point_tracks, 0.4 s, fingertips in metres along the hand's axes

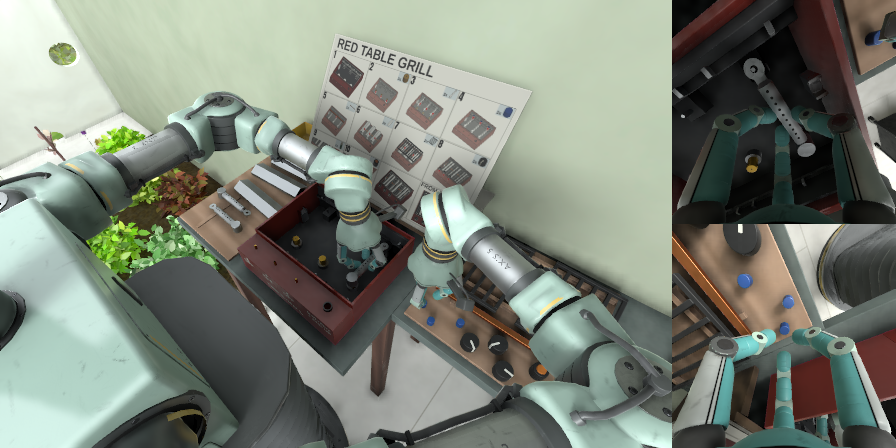R 184 139 678, 7 64 76, -98 -9 17, 23, tips 0 -20 146, 17 10 147, -17 9 146. L 64 83 743, 18 68 71, 72 40 -56, 18, tips 0 18 147, 14 -10 145, -13 -10 146. Base. Camera 676, -7 -64 -77
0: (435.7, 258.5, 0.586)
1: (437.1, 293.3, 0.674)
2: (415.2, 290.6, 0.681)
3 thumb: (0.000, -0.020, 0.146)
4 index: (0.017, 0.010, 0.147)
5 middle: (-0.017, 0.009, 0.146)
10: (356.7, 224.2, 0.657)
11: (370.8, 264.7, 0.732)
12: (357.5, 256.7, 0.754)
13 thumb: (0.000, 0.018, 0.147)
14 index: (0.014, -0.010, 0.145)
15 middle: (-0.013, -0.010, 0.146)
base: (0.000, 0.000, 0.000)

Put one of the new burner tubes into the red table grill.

0: (435.6, 258.6, 0.586)
1: (437.1, 293.3, 0.674)
2: (415.2, 290.6, 0.681)
10: (356.5, 227.0, 0.664)
11: (367.9, 265.2, 0.744)
12: (359.8, 260.3, 0.757)
13 thumb: (0.000, 0.008, 0.143)
14 index: (0.008, -0.004, 0.142)
15 middle: (-0.006, -0.002, 0.142)
